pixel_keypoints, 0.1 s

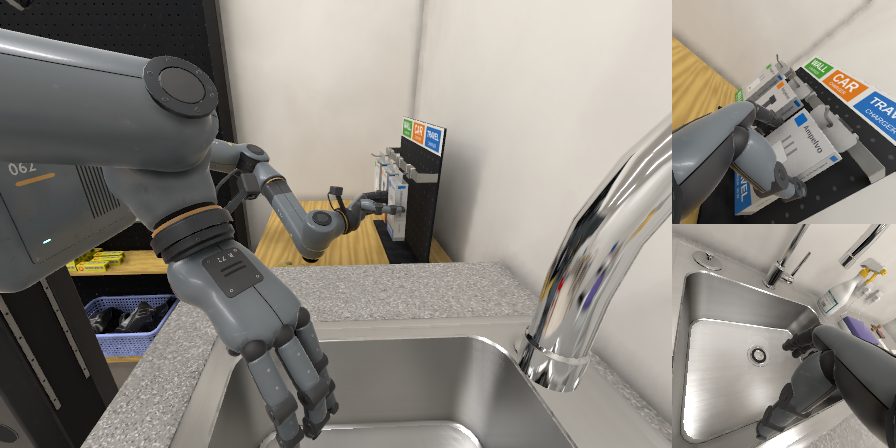R -61 144 289, 0 92 40, 79 24 -56, 96, tips 17 -13 122, 29 106 123, 6 107 125, -18 107 121. L 150 -53 771, 100 -4 2, 4 39 -92, 76, tips 17 -3 124, 28 -96 126, 6 -94 125, -17 -94 121. Base. Camera 440, 0 -92 -40

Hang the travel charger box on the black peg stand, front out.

R424562500 L511470500561479495552458504t500501500i500498500m500498500r500498500 B500500500
